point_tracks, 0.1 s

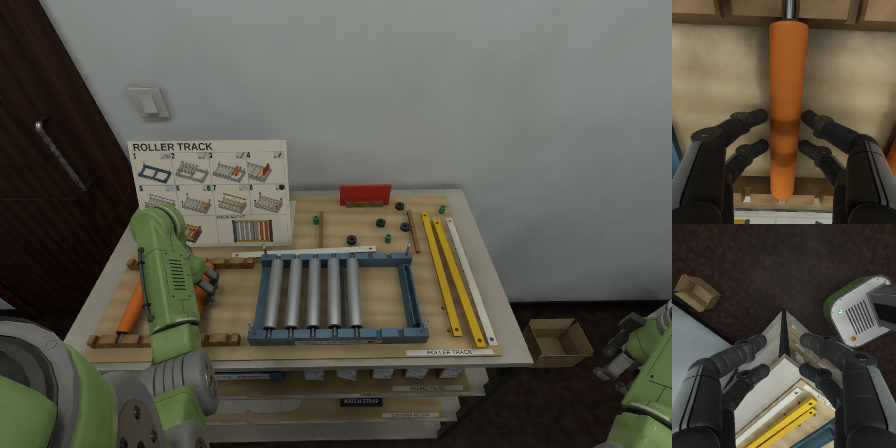R 512 264 605, 0 68 73, -72 51 -48, 34, tips 18 -25 147, 18 24 146, -18 24 146, -18 -24 146. L -345 175 829, 0 68 74, -100 2 -1, 34, tips 18 25 147, 18 -25 147, -18 -25 146, -18 25 146. Base. Head 14 47. Camera 1647, 0 -68 -73
0: (662.8, 339.9, 0.517)
1: (619.5, 357.3, 0.617)
2: (610.3, 378.4, 0.592)
3: (0.018, -0.025, 0.147)
4: (0.018, 0.024, 0.146)
5: (-0.018, 0.024, 0.146)
6: (-0.018, -0.024, 0.146)
10: (180.8, 265.0, 0.741)
11: (186.5, 293.2, 0.828)
12: (208.3, 292.7, 0.829)
13: (0.018, 0.025, 0.147)
14: (0.018, -0.025, 0.147)
15: (-0.018, -0.025, 0.146)
16: (-0.018, 0.025, 0.146)
base: (0.000, 0.000, 0.000)
head: (0.244, 0.822)

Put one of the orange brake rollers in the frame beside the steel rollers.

0: (662.9, 340.0, 0.517)
1: (619.5, 357.3, 0.617)
2: (610.3, 378.4, 0.592)
4: (0.018, 0.025, 0.146)
5: (-0.018, 0.025, 0.146)
6: (-0.018, -0.025, 0.146)
10: (180.8, 264.9, 0.740)
11: (188.4, 293.1, 0.828)
12: (206.3, 292.7, 0.829)
13: (0.018, 0.019, 0.147)
14: (0.018, -0.019, 0.147)
15: (-0.018, -0.020, 0.146)
16: (-0.018, 0.021, 0.146)
